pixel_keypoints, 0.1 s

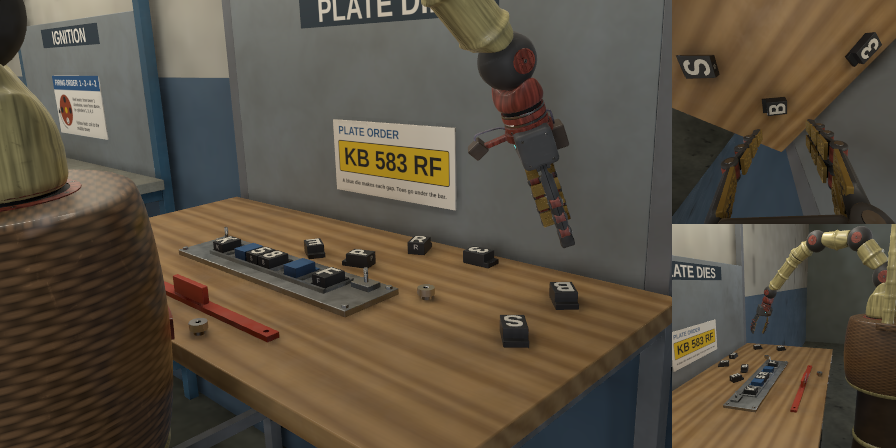R 353 0 1058, 40 83 38, 7 -45 89, 70. Base. Camera 440, -6 -96 -27

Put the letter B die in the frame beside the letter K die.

R716423520731546513720513514 B500500500
